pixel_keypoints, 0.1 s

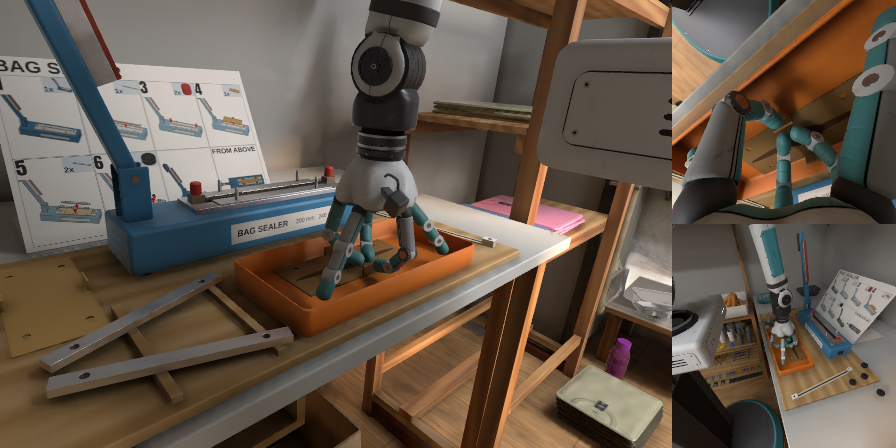R 46 57 557, -6 94 33, -66 -29 69, 16, tips 0 -16 132, 112 -36 130, 9 13 132, -9 13 132, -112 -36 130. Base. Camera 264, 6 -94 -33

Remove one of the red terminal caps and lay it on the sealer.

R541416495546556488520538502t500494500i500500500m504505500r496506500l500500499 B500500500
